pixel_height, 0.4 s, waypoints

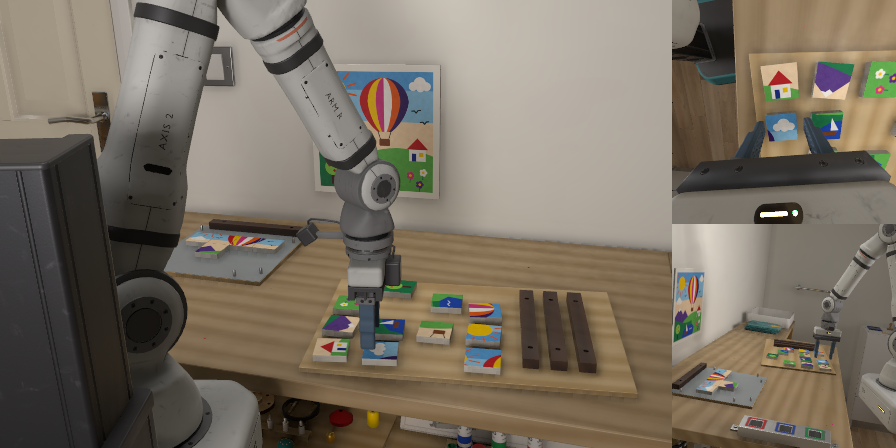R 29 510 947, 0 100 1, 14 -1 99, 55. Base. Camera 561, -1 34 94, 100 4 0

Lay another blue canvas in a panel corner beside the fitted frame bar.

R372331050499500499500
